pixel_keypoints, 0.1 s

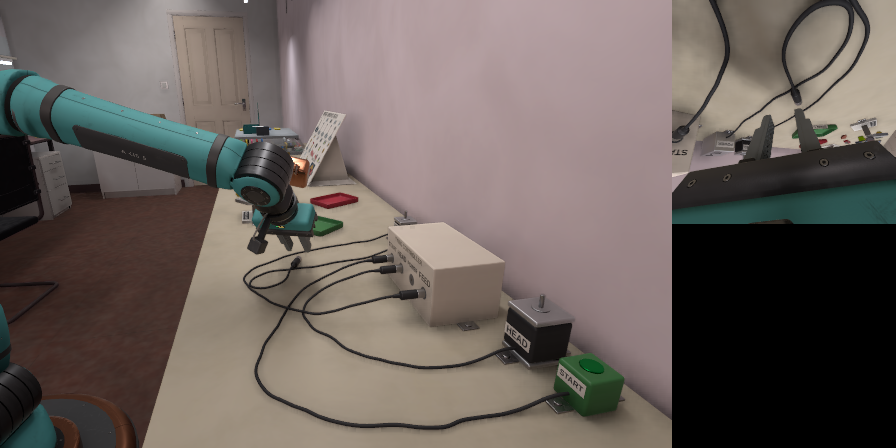R -80 44 810, 17 56 81, -97 -6 24, 30. Camera 369, -1 -95 -32

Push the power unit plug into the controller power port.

R442482522466532523444531518
